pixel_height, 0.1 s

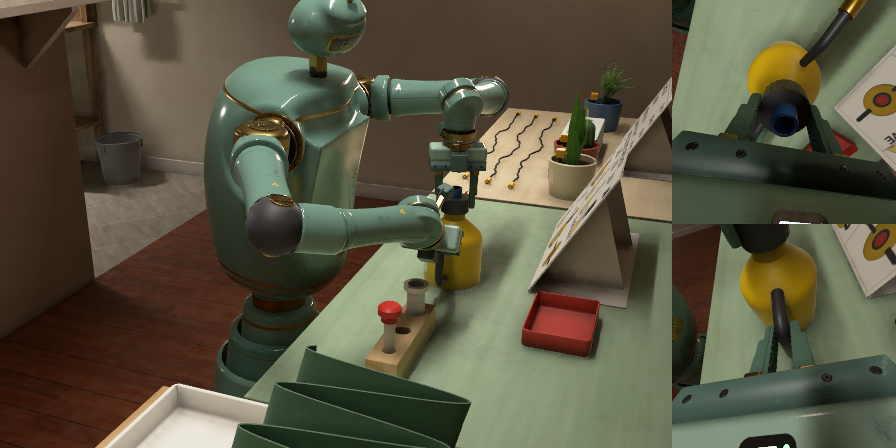R 203 632 1480, 30 57 76, 93 0 -37, 17. L 242 566 1575, 0 100 0, 100 0 -4, 55. Base. Camera 743, 0 36 93, 100 1 0

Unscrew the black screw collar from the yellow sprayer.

R440248112500500500483 L454201176500447500488 B500500500
